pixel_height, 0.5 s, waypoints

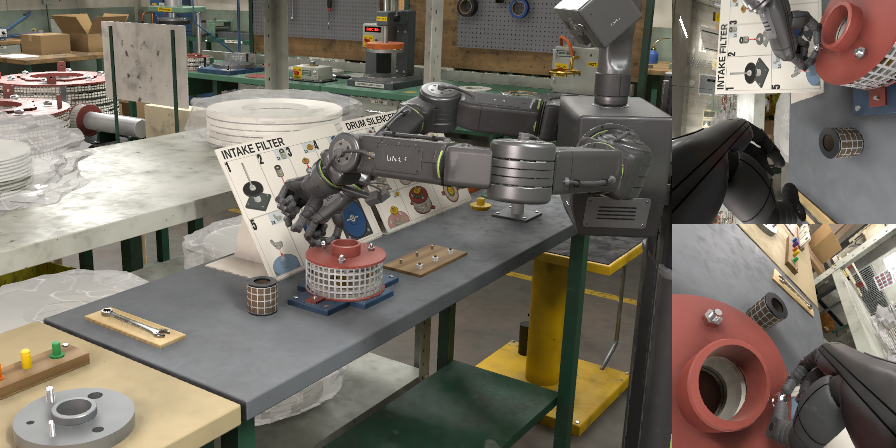R -24 527 1653, -7 98 17, -90 2 -44, 2, tips 14 29 89, 15 51 91, 6 36 58, -8 34 52, -18 33 47. L -83 432 1451, -55 82 -18, 32 0 -95, 11, tips 15 -23 90, 15 -56 92, 6 -37 62, -8 -34 56, -18 -33 50. Base. Camera 614, 0 28 96, 100 -1 0

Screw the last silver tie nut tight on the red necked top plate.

R321246086499411501504t500498500i501502500m500500502r500500502l500500501 L287228182500500500501t500500500i499499500m500500500r500500499l500500500 B500500500
